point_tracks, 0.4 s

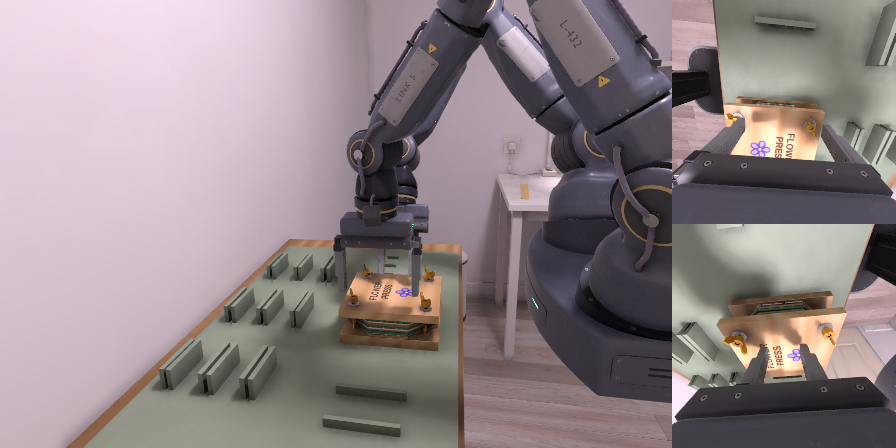R 112 85 880, -6 99 -15, 97 2 -25, 44. L 70 102 781, 5 96 28, -97 -2 24, 110. Base. Camera 1252, -5 -96 -28
0: (397.9, 205.2, 0.898)
1: (378.0, 267.7, 0.888)
2: (412.6, 269.3, 0.872)
10: (375.7, 214.9, 0.747)
11: (339.2, 282.6, 0.797)
12: (417.1, 287.0, 0.765)
base: (0.000, 0.000, 0.000)

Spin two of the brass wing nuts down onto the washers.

0: (398.0, 208.5, 0.899)
1: (378.2, 270.9, 0.888)
2: (412.8, 272.6, 0.873)
10: (375.9, 218.3, 0.747)
11: (339.4, 285.8, 0.797)
12: (417.3, 290.3, 0.765)
